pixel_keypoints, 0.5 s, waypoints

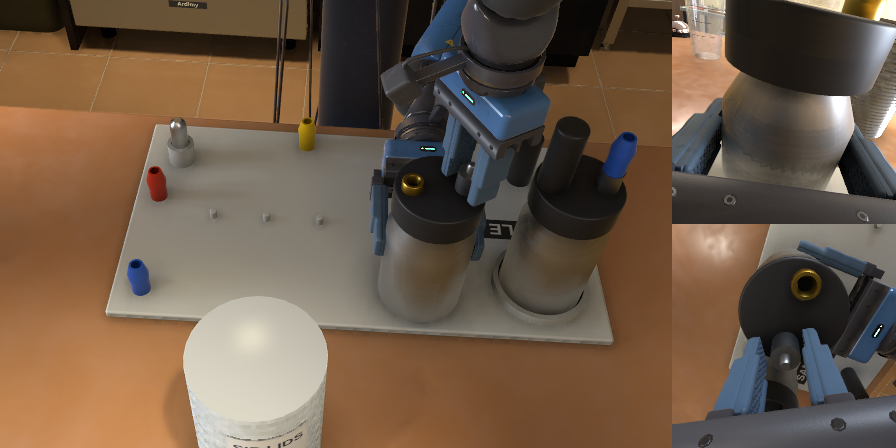R 128 -46 749, -5 64 76, -49 -68 55, 33. L 97 19 829, -3 81 -58, -100 -5 -2, 91. Camera 736, 5 -64 -76

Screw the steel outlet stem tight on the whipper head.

R657280500628437512637418488 L587399503542524504638533504
